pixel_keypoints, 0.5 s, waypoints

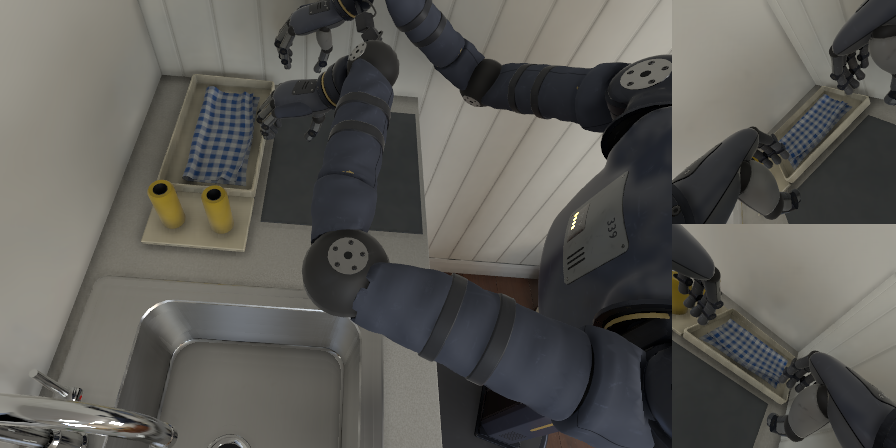R -66 -321 889, -19 52 84, -98 -13 -14, 44, tips 15 17 125, 21 76 126, 4 76 125, -13 77 121, -28 79 109. L -78 -170 795, -18 49 85, 95 33 2, 44, tips 15 -17 124, 21 -76 126, 4 -76 125, -13 -77 121, -28 -79 109. Base. Camera 742, 7 -52 -85

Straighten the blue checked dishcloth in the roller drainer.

done
